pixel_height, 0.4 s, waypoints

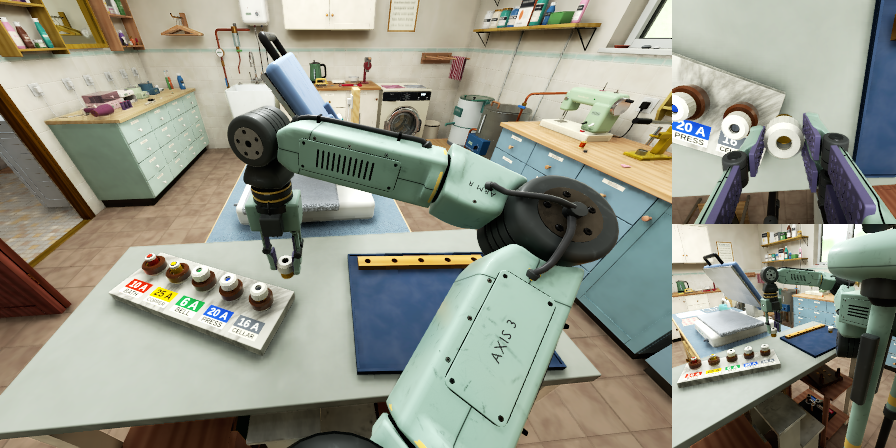R -102 353 346, 1 100 -1, 100 -1 1, 34. Base. Camera 504, 0 60 80, 100 0 0

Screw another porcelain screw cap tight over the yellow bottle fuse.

R227251150500446500495 B500500500
